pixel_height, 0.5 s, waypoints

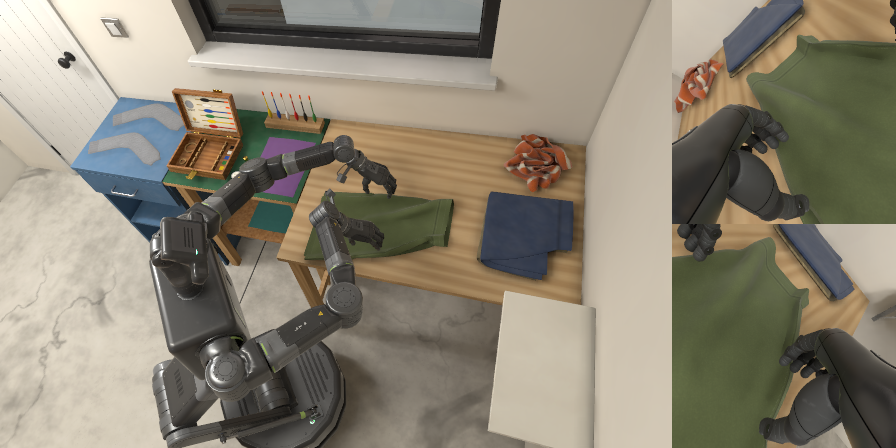R -106 1334 793, 0 100 -1, 100 0 5, 63, tips 14 8 125, 21 86 125, 4 87 125, -13 86 122, -28 89 109. L -52 1335 986, 1 100 -1, -95 1 30, 64, tips 15 -7 125, 21 -86 125, 4 -86 125, -13 -87 122, -28 -89 109. Base. Camera 1401, -13 83 54, 99 15 0

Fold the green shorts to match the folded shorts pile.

R365245028501500500501t500500500i500500500m500500500r500500500l500499500 L378198027500500500500t500500500i500500500m500500500r500501500l500500500 B500500500
